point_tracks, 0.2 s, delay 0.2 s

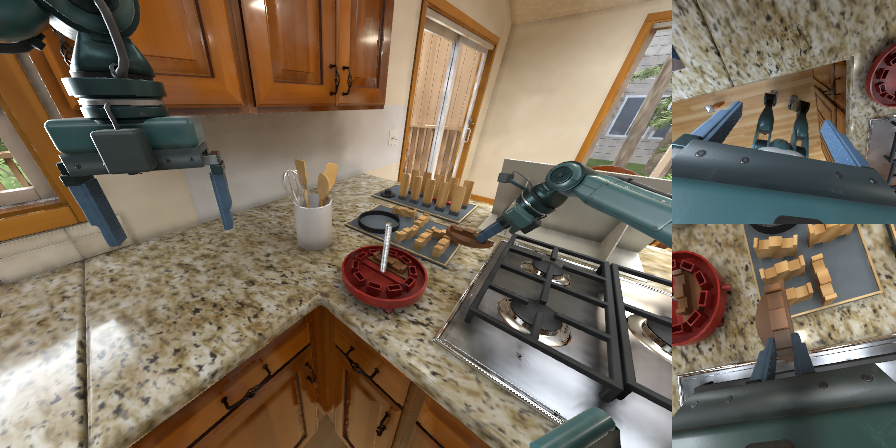R 396 31 602, -37 58 73, 71 -33 63, 21. L -200 2 276, 0 88 48, 95 -15 28, 110. Base. Camera 435, 0 -88 -48
0: (526.9, 206.4, 0.515)
1: (480.2, 237.5, 0.589)
2: (484.7, 231.9, 0.615)
10: (130.6, 117.4, 0.219)
11: (229.9, 217.2, 0.294)
12: (108.3, 233.4, 0.258)
base: (0.000, 0.000, 0.000)

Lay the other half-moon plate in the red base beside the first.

0: (527.7, 206.9, 0.490)
1: (479.4, 238.4, 0.568)
2: (483.0, 234.0, 0.587)
10: (130.5, 117.3, 0.219)
11: (229.9, 217.2, 0.294)
12: (108.2, 233.4, 0.258)
